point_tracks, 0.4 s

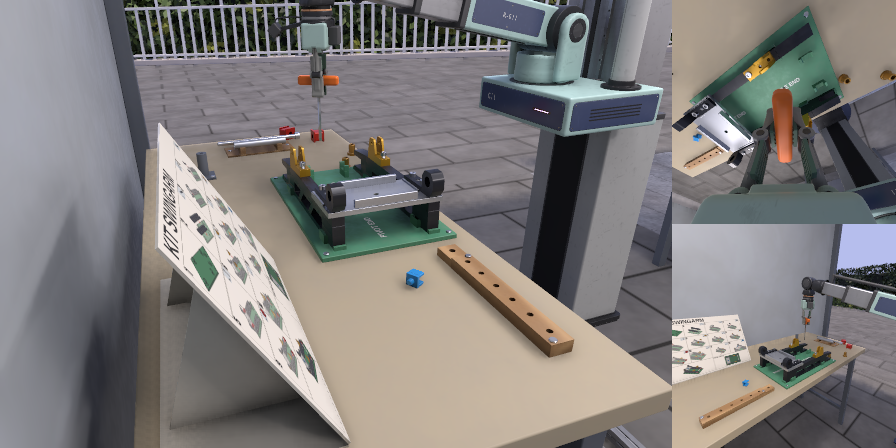R -36 -292 1082, 2 90 43, 20 -42 88, 16. Base. Camera 1237, -3 -90 -43
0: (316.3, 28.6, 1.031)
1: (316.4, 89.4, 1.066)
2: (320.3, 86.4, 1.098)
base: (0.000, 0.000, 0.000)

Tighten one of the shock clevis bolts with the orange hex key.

0: (304.3, 30.7, 0.997)
1: (307.8, 92.8, 1.039)
2: (307.8, 91.0, 1.057)
